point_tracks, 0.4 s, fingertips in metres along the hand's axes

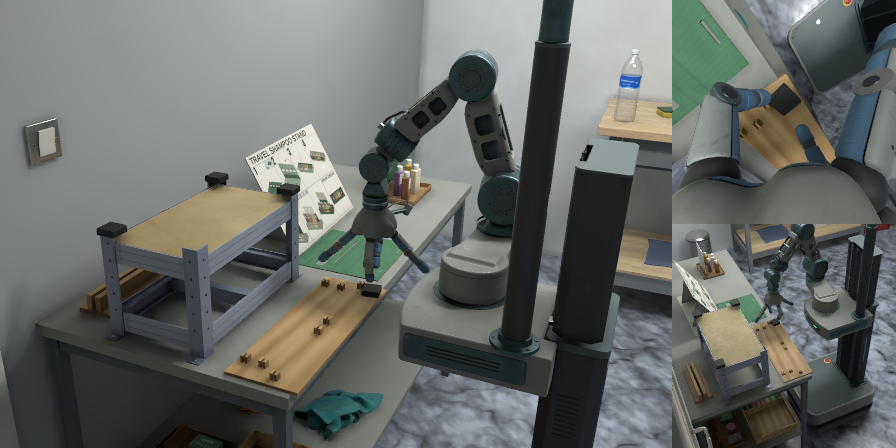R 88 107 1649, -1 93 37, -23 36 -90, 55, tips 0 -37 157, 124 0 138, 0 37 157, -124 0 138. Base. Camera 791, 1 -93 -38
0: (373.6, 221.2, 1.605)
1: (374.7, 261.3, 1.683)
2: (369.0, 274.5, 1.615)
3 thumb: (0.000, -0.037, 0.157)
4 index: (0.124, 0.000, 0.138)
5 middle: (0.000, 0.037, 0.157)
6 ring: (-0.124, 0.000, 0.138)
base: (0.000, 0.000, 0.000)

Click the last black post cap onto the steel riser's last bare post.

0: (373.1, 225.2, 1.608)
1: (374.2, 265.0, 1.687)
2: (368.5, 278.2, 1.619)
5 middle: (0.000, 0.037, 0.158)
